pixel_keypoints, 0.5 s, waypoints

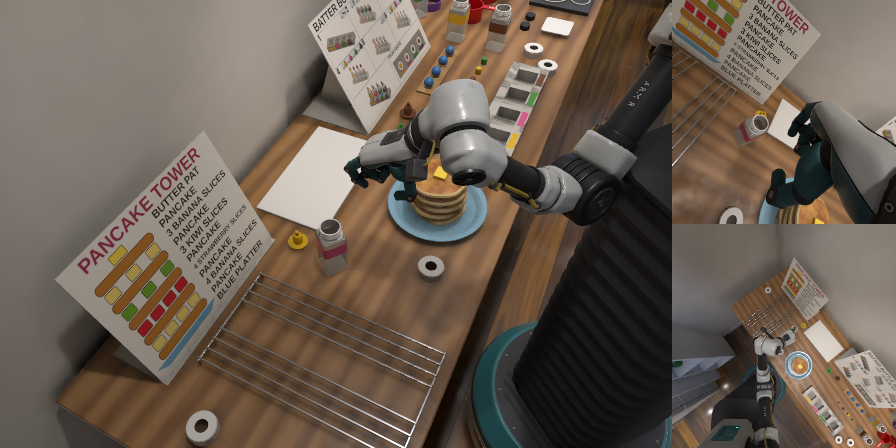R 75 -50 892, 5 63 77, -89 -33 33, 29, tips 16 16 107, 16 77 107, 6 44 74, -10 40 67, -21 39 60. Base. Camera 1760, -4 -63 -77

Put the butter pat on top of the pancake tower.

done
